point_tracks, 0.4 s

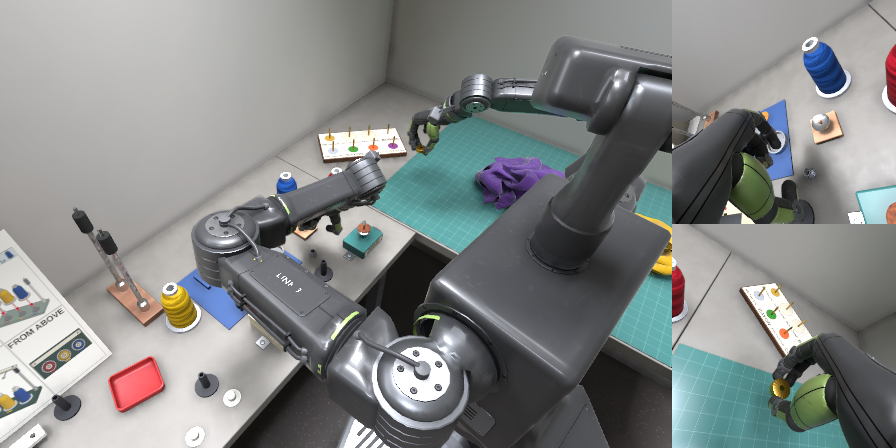R 224 -199 1078, -1 70 72, -60 -58 55, 17, tips 15 32 124, 24 64 125, 6 64 124, -10 43 56, -22 42 51. L -41 10 938, -2 69 72, 92 30 -26, 25, tips 16 -19 107, 17 -74 107, 6 -43 74, -10 -40 66, -21 -39 60. Base. Camera 782, 2 -69 -73
0: (428.9, 105.5, 0.991)
1: (425.9, 150.3, 1.067)
2: (415.8, 143.5, 1.088)
3: (0.015, 0.032, 0.124)
4: (0.024, 0.064, 0.125)
5: (0.006, 0.064, 0.124)
6: (-0.010, 0.043, 0.056)
7: (-0.022, 0.042, 0.051)
10: (316.3, 187.7, 0.851)
11: (325.7, 230.5, 0.932)
12: (307.9, 224.6, 0.943)
13: (0.016, -0.019, 0.107)
14: (0.017, -0.074, 0.107)
15: (0.006, -0.043, 0.074)
16: (-0.010, -0.040, 0.066)
17: (-0.021, -0.039, 0.060)
base: (0.000, 0.000, 0.000)

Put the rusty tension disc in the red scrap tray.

0: (428.9, 105.6, 0.992)
1: (423.8, 149.0, 1.072)
2: (417.8, 145.0, 1.084)
3: (0.017, 0.044, 0.120)
4: (0.023, 0.058, 0.123)
5: (0.006, 0.059, 0.122)
6: (-0.010, 0.043, 0.055)
7: (-0.021, 0.041, 0.052)
10: (342.9, 178.5, 0.858)
11: (348.5, 223.5, 0.935)
12: (333.3, 214.5, 0.954)
14: (0.017, -0.075, 0.107)
15: (0.006, -0.044, 0.073)
16: (-0.010, -0.040, 0.065)
